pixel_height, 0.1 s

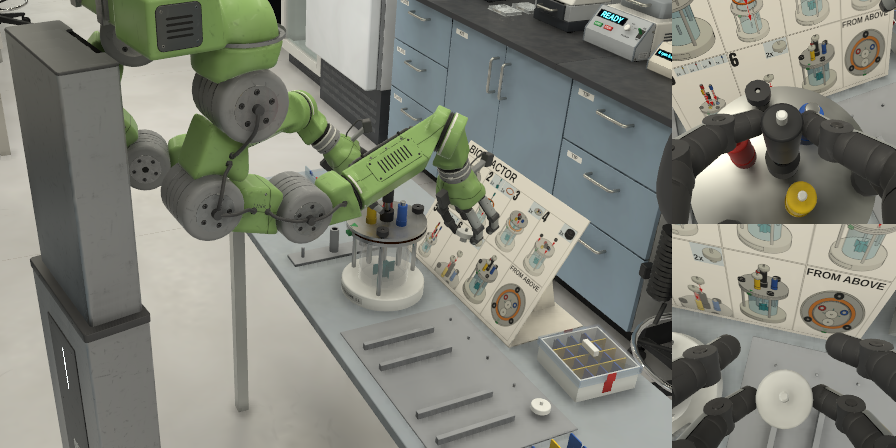R 292 800 1432, 33 91 27, 62 0 -78, 50, tips 19 -33 147, 18 33 147, -18 23 148, -18 -24 148. L 122 785 1564, 74 67 5, 5 2 -100, 16, tips 19 15 146, 18 -17 147, -18 -64 147, -18 64 147. Base. Camera 1033, 2 49 87, 100 -3 0

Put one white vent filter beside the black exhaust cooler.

R470226233500500500499i500501500m500489497r500512497 L381190241500500500485t500466479i500548466m500500500r500500500 B500500500
